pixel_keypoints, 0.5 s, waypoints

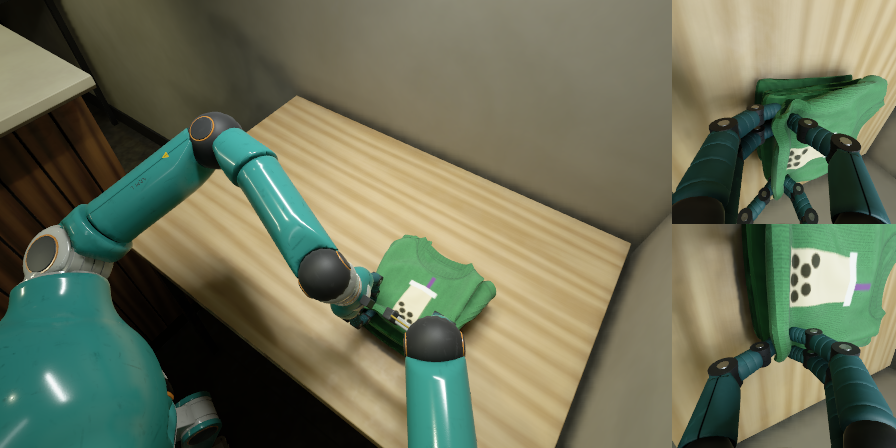R 166 209 717, 20 26 95, 53 -84 12, 5, tips 0 -12 145, 12 11 145, -12 10 145. L 62 150 769, 33 34 88, 53 -84 12, 4, tips 0 10 143, 12 -11 146, -12 -10 146. Base. Camera 1578, -2 -62 -78

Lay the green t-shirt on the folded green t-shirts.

R593678495589683497594669496t500501498i500500499m500502499 L513599493534610494529623495t500501499i500499499m500499499 B500500501
